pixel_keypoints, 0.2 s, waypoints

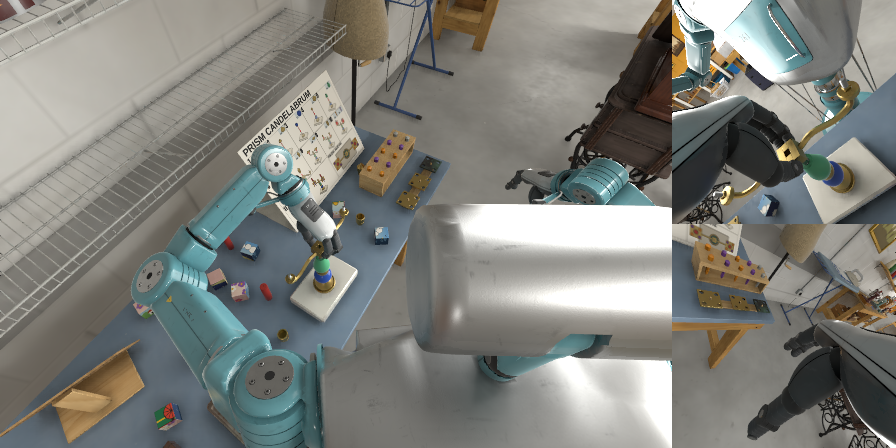R 451 -50 832, 3 56 83, -9 -82 56, 96, tips 15 -12 123, 21 106 124, 4 106 125. L -36 52 753, 3 56 83, -83 -45 34, 22, tips 16 -27 124, 23 -65 125, 7 -65 125. Base. Camera 875, -3 -56 -83

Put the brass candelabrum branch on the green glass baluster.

R705418500 L478489505478531501488539508t502475491i499512496m499512495 B500500500
